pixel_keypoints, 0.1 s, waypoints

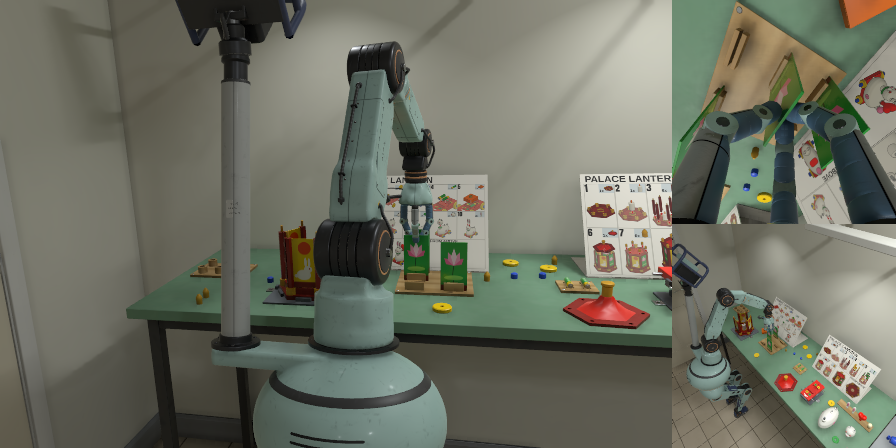R 218 34 1402, 4 98 21, 21 -21 95, 4, tips 0 -11 147, 7 5 147, -8 6 148. Base. Camera 1274, -4 -98 -21

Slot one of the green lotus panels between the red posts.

R578452500578519503579517497t500504499i498498499m503498499 B500500500
